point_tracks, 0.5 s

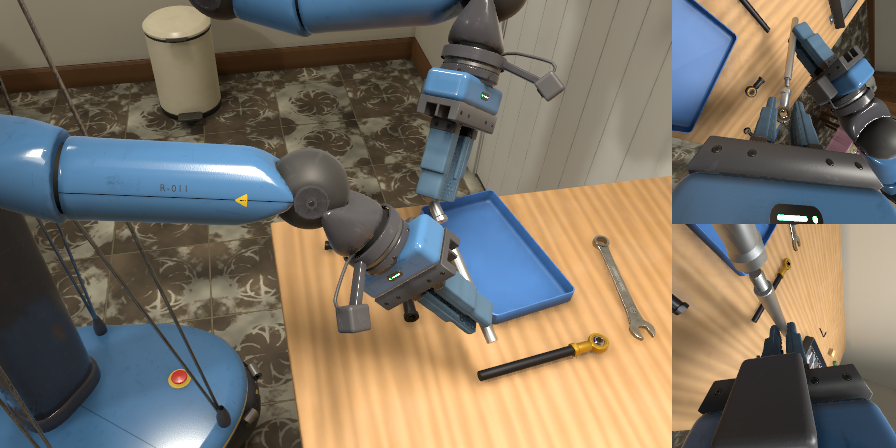R 144 94 655, 76 57 32, 61 -44 -65, 11. L 114 -40 699, -25 96 14, -60 -4 -80, 23. Camera 627, 0 -72 -69
0: (388.7, 249.2, 0.616)
1: (461.3, 318.0, 0.665)
2: (483.7, 307.6, 0.645)
10: (466.4, 80.5, 0.683)
11: (427.5, 185.4, 0.682)
12: (445.5, 188.6, 0.717)

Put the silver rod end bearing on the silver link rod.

0: (388.7, 249.2, 0.616)
1: (465.1, 316.1, 0.662)
2: (479.6, 309.4, 0.649)
10: (471.0, 88.1, 0.679)
11: (435.4, 193.8, 0.689)
12: (443.8, 195.1, 0.705)
